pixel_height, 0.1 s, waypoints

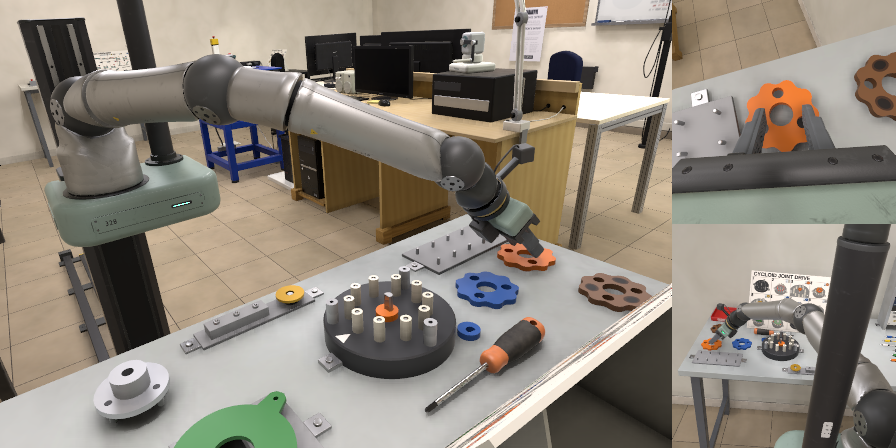R 298 354 683, 62 74 28, 40 1 -92, 40. Base. Camera 389, -2 40 92, 100 6 0

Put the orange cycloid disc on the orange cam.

R530240038500564511500 B501500500
